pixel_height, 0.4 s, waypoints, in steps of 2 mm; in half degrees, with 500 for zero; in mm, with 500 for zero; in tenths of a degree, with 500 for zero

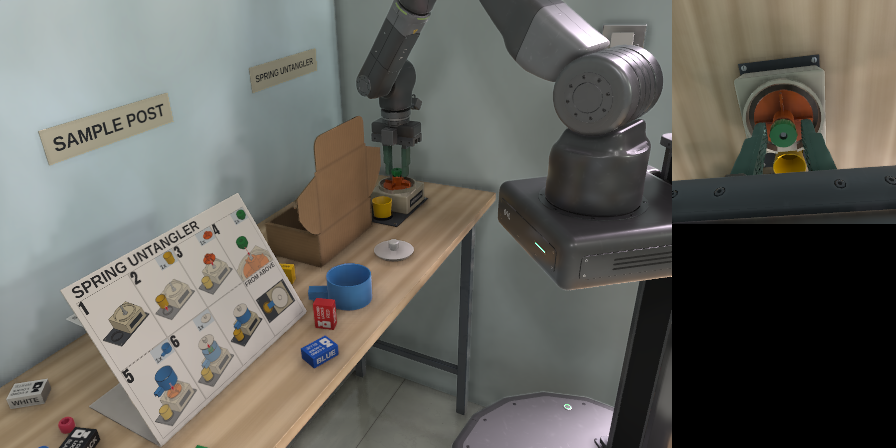R 115 481 1261, 0 100 0, 83 0 -56, 34. Base. Camera 1321, -3 44 90, 100 7 0

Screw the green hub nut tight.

R396169420501398500500 B500500500
